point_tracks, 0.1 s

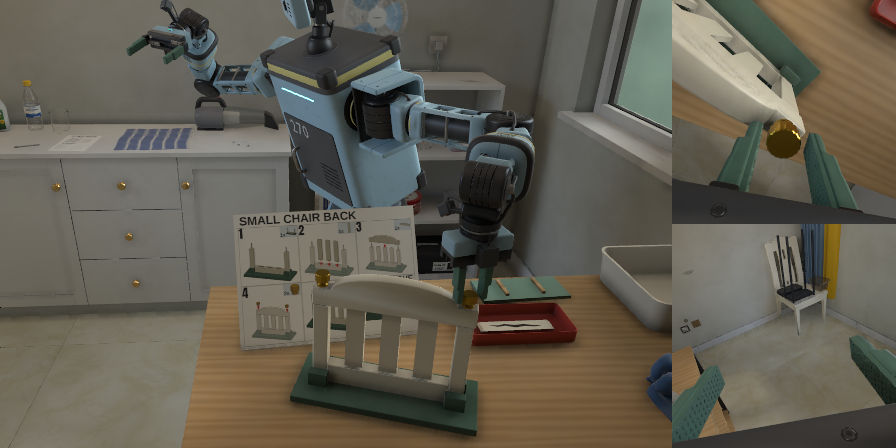R -503 -455 1543, -40 63 -66, -91 -27 30, 110. L 238 123 1018, -1 90 44, 96 -12 27, 37. Base. Camera 812, 3 -90 -43
0: (174.3, 35.3, 1.623)
1: (168.0, 58.3, 1.523)
2: (128.4, 49.4, 1.563)
10: (477.5, 232.0, 0.965)
11: (483.6, 289.9, 1.026)
12: (454.7, 294.8, 1.010)
base: (0.000, 0.000, 0.000)

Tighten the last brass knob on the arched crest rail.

0: (174.4, 35.0, 1.622)
1: (168.0, 57.8, 1.523)
2: (128.5, 49.0, 1.562)
10: (477.5, 232.6, 0.965)
11: (477.0, 290.5, 1.026)
12: (461.2, 295.7, 1.010)
